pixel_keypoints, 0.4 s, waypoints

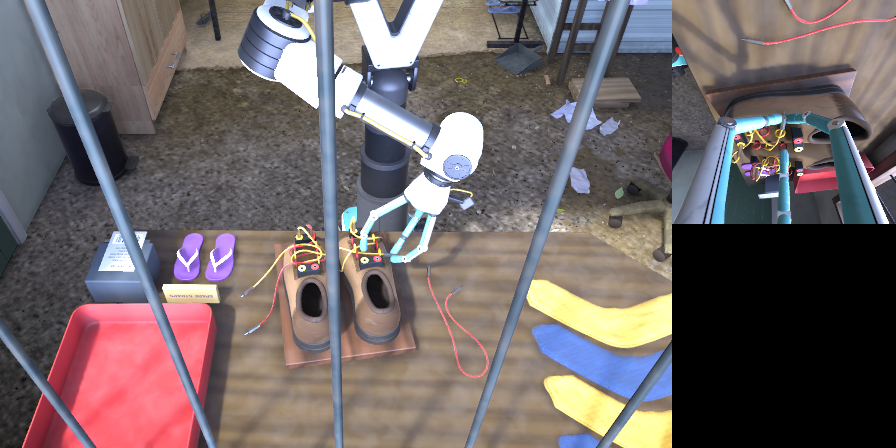R 116 61 1213, -35 72 60, -45 43 -78, 39, tips 0 -9 199, 7 5 199, -52 30 200. Base. Camera 1835, -2 -69 -72

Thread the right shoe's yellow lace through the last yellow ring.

R582477498561533494553548503t500505498i493492496m500501500 B500500500
